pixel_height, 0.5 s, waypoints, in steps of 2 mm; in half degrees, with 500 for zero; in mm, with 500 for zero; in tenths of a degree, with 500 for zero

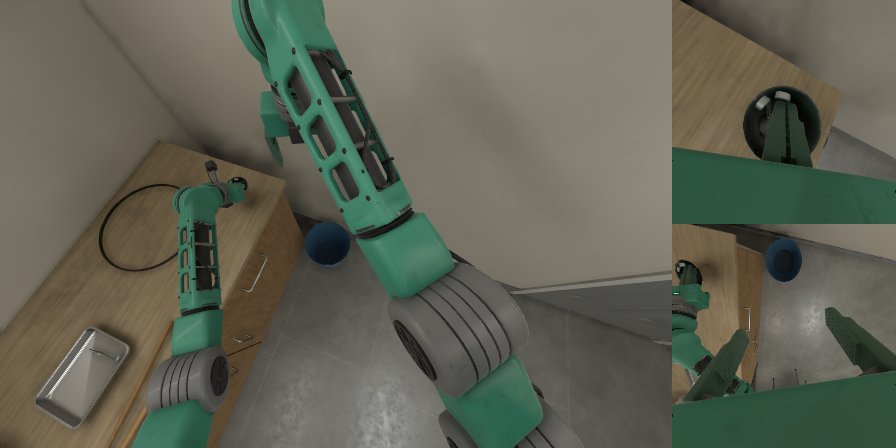R -61 388 301, 0 100 0, 100 0 8, 104. L -331 678 409, 6 74 67, 100 0 -9, 1. Base. Camera 1549, 0 93 36, 100 0 0

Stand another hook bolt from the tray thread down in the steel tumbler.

R306157580 L240184436500500500515
